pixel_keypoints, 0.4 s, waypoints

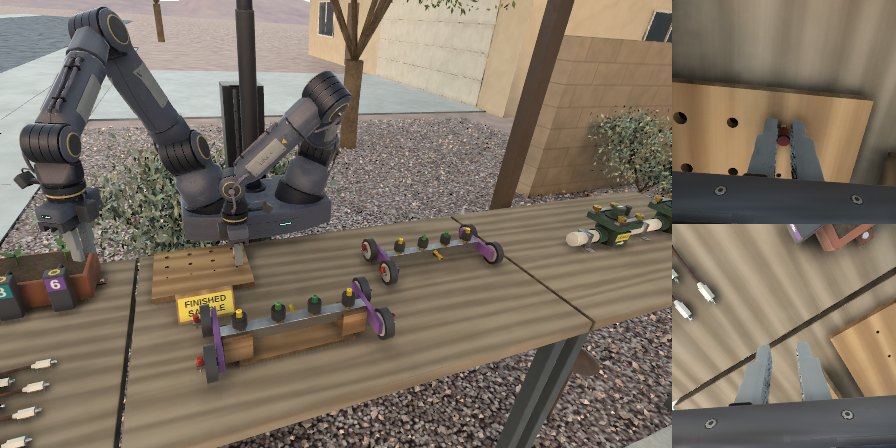R -514 55 776, -6 88 47, 12 -46 88, 22. L -271 96 1055, -6 88 47, 37 46 -81, 11. Base. Camera 641, 6 -88 -47

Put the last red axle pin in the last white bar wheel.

R233459500 L399492498403552502401546495 B500500500
